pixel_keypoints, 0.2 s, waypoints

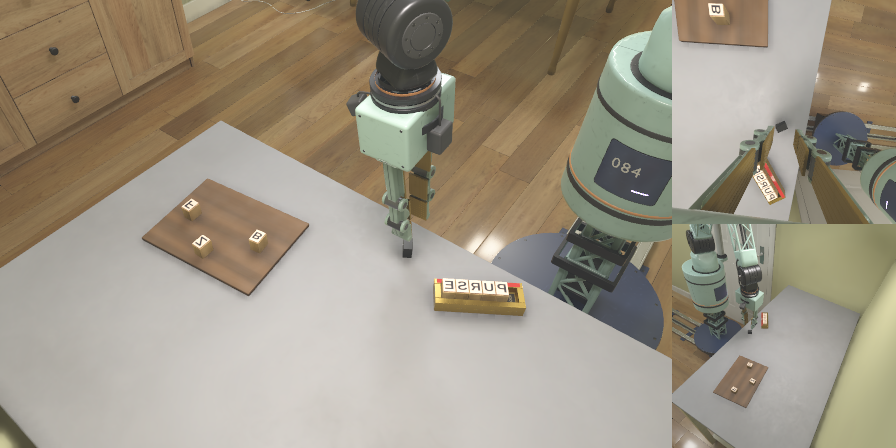R 120 -13 872, 13 65 75, 60 -65 46, 40. Base. Camera 730, -2 -67 -74

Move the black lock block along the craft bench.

R563406500557500507585470492 B500500500
